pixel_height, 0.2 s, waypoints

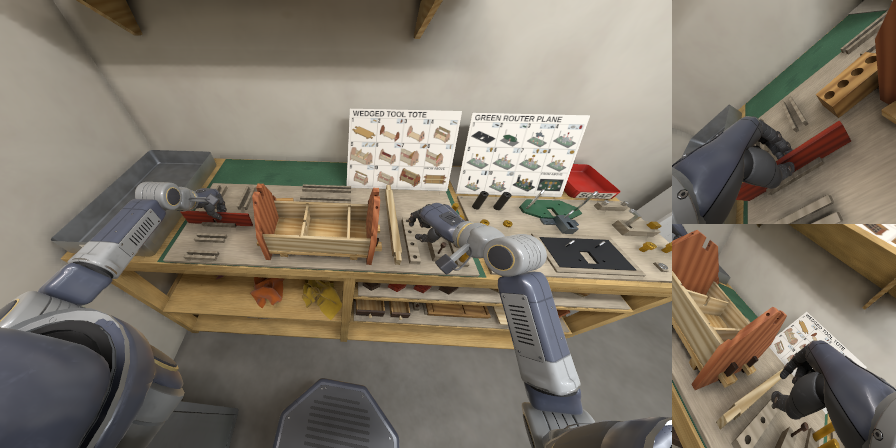R 213 462 384, -16 90 41, -39 -44 81, 11, tips 15 29 124, 15 66 125, 7 43 74, -10 40 66, -21 39 59. L -396 556 530, 1 100 8, -6 8 -100, 3, tips 15 -37 124, 24 -55 126, 6 -56 125, -10 -40 63, -21 -39 57. Base. Head 9 49. Camera 620, 0 75 66, 100 0 0

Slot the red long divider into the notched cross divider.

R415229158500500500501t500500500i499500500m500500500l500500500 L219213064500500500497t502483494i498511496m499507497r500500498l501499498 B500500500
